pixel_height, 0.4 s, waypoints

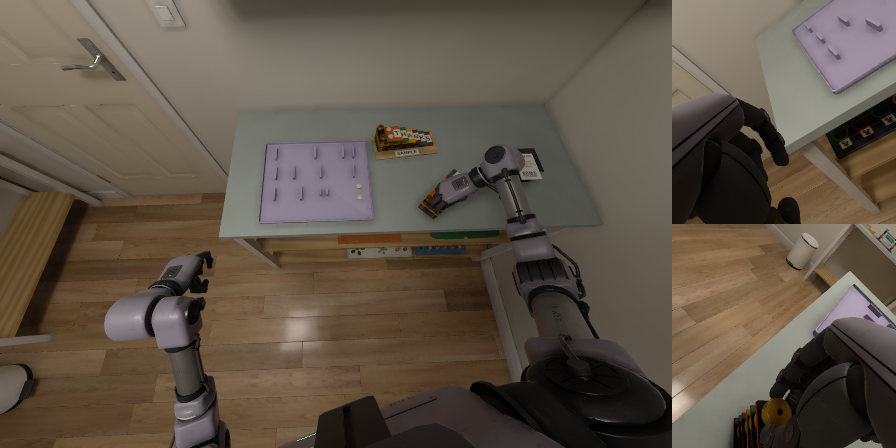R 371 708 338, 0 100 0, -96 0 -26, 21, tips 15 28 125, 22 63 126, 5 63 126, -11 40 66, -27 38 60. L -359 638 95, 0 100 0, 15 0 -99, 15, tips 15 -25 109, 23 -67 109, 5 -43 74, -11 -40 66, -27 -38 59. Base. Head -17 69. Camera 784, 0 93 36, 100 0 0

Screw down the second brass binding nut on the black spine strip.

R441206076500560500482t501509497i500496498m500497498r500500496l500500496 L207274147500500500501t500500500i501500500m500500500r500500500l500500500 E501500
